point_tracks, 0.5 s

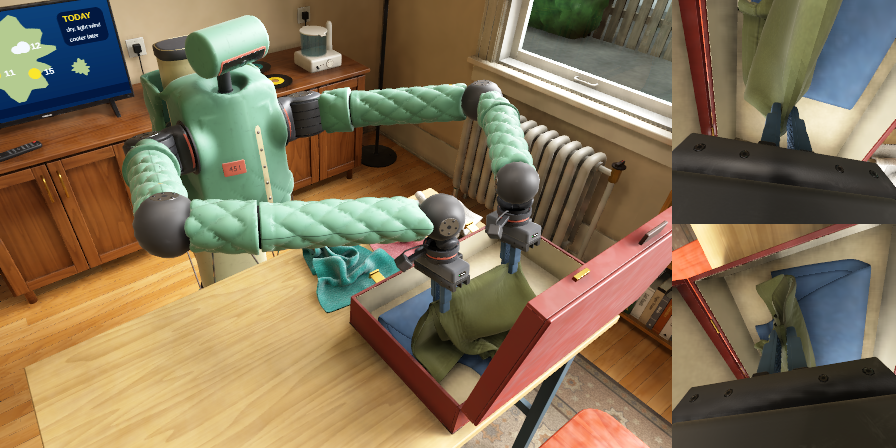R 219 167 1022, 10 87 49, -55 -36 76, 9. L 394 95 1115, 10 87 49, -55 -36 75, 10. Base. Camera 939, 1 -78 -63
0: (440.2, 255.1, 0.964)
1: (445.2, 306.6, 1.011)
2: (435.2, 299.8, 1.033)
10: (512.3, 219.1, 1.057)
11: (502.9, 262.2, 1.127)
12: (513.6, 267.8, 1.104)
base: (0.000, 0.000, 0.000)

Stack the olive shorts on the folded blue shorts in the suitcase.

0: (425.6, 252.2, 0.999)
1: (430.0, 301.1, 1.050)
2: (421.7, 295.2, 1.069)
10: (497.2, 216.7, 1.091)
11: (488.5, 258.3, 1.162)
12: (497.2, 263.2, 1.143)
